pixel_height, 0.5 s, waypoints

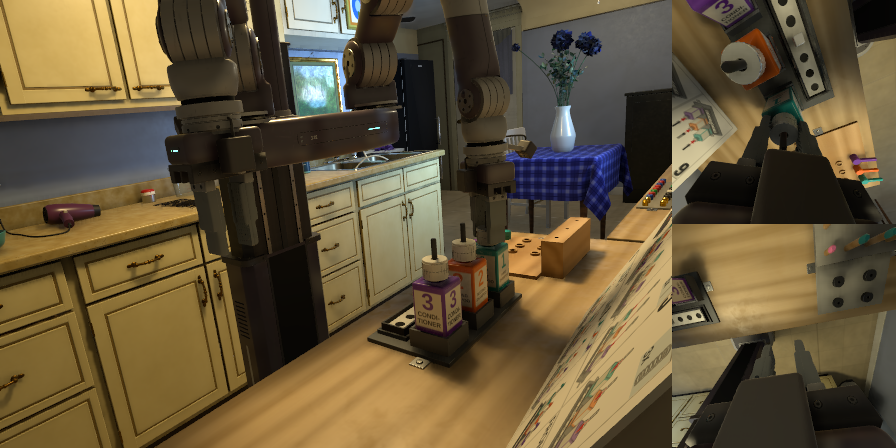R -134 118 485, 0 100 1, -68 1 -74, 30. L 240 216 727, 1 100 1, -19 -1 98, 38. Base. Camera 347, -3 23 97, 99 11 0

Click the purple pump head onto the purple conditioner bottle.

R232238228 L487226141500499501506 B500500500
